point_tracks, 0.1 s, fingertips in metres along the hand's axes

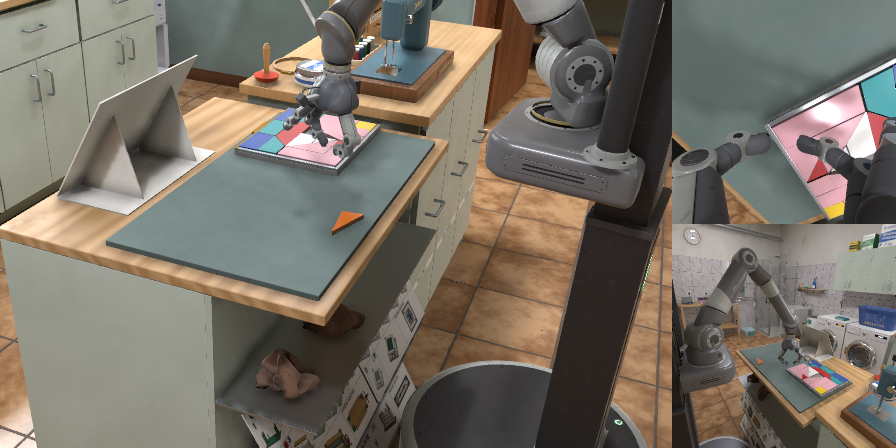R -12 -168 1748, -8 84 53, -61 -46 64, 31, tips 0 -28 158, 30 124 158, 0 26 160, -30 124 157. Base. Camera 756, 5 -88 -48
0: (333.6, 97.5, 1.684)
1: (336.4, 152.1, 1.732)
2: (322.6, 143.0, 1.764)
3 thumb: (0.000, -0.028, 0.158)
4 index: (0.030, 0.124, 0.158)
5 middle: (0.000, 0.026, 0.160)
6 ring: (-0.030, 0.124, 0.157)
base: (0.000, 0.000, 0.000)

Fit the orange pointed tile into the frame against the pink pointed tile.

0: (337.5, 105.9, 1.640)
1: (340.1, 161.7, 1.688)
2: (324.3, 152.6, 1.717)
4 index: (0.030, 0.125, 0.157)
6 ring: (-0.030, 0.125, 0.157)
